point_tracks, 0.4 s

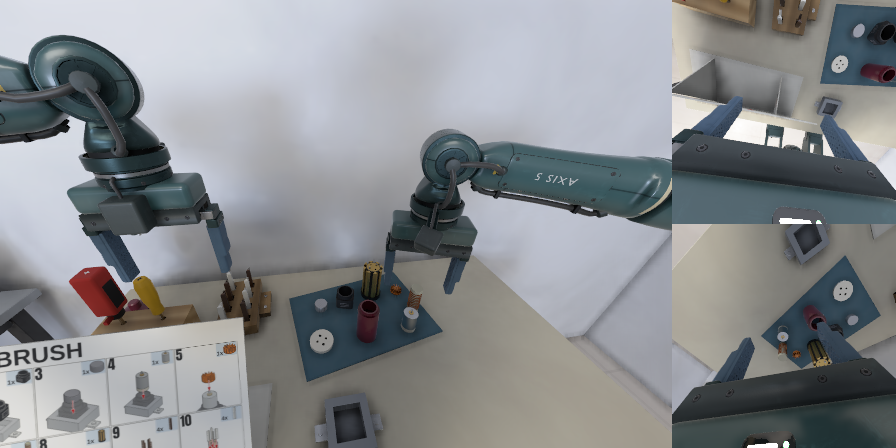R 140 97 384, 0 87 49, -98 -10 18, 89. L -214 57 303, 0 87 49, 99 -8 13, 110. Base. Head -9 29. Camera 530, 0 -87 -49
0: (431.4, 218.0, 0.325)
1: (450.6, 284.6, 0.374)
2: (384.5, 275.1, 0.394)
10: (138.5, 179.2, 0.243)
11: (227.5, 260.4, 0.311)
12: (123.3, 270.0, 0.294)
base: (0.000, 0.000, 0.000)
head: (-0.151, 0.514)

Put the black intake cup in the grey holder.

0: (409.6, 221.4, 0.364)
1: (418.8, 290.9, 0.393)
2: (381.3, 264.8, 0.453)
10: (138.5, 179.2, 0.243)
11: (227.6, 260.4, 0.311)
12: (123.4, 270.0, 0.294)
